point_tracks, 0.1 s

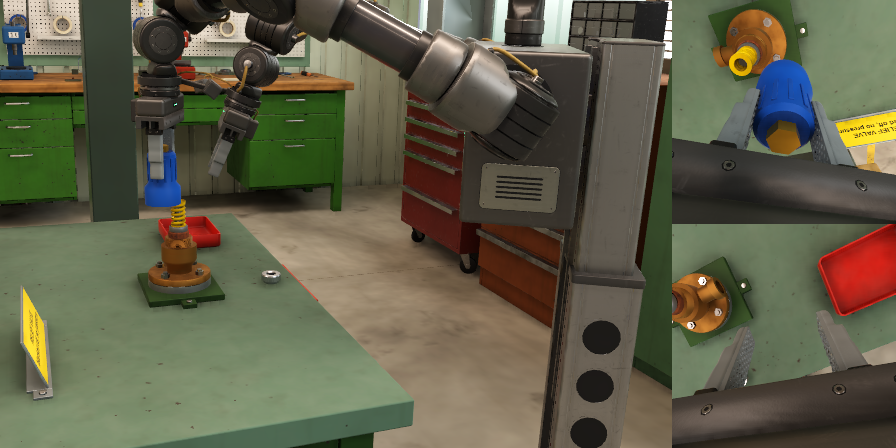R -236 -112 1517, -41 89 19, -16 -27 95, 60. L -288 -92 1291, -3 96 27, -10 27 -96, 46. Base. Camera 499, 3 -96 -27
0: (237.7, 108.6, 1.495)
1: (214.2, 169.6, 1.479)
2: (213.7, 161.2, 1.556)
10: (159.2, 94.5, 1.258)
11: (155.1, 171.4, 1.259)
12: (167.4, 163.6, 1.322)
base: (0.000, 0.000, 0.000)

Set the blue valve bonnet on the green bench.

0: (229.3, 111.8, 1.445)
1: (207.4, 175.3, 1.425)
2: (202.0, 166.6, 1.499)
10: (150.0, 117.2, 1.235)
11: (144.1, 194.6, 1.241)
12: (160.5, 187.2, 1.293)
